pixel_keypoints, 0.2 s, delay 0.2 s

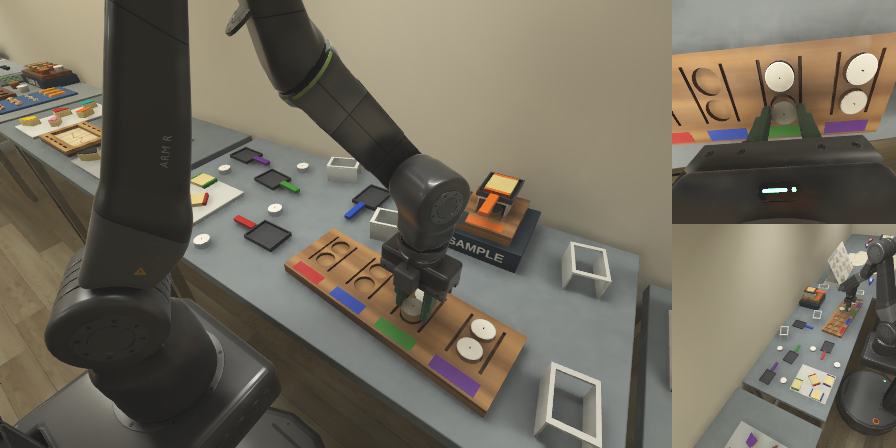R 129 135 557, 5 78 62, 73 40 -56, 37. Base. Camera 512, -5 -78 -62

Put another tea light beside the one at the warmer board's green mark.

R583544505562609502588633507 B500500500
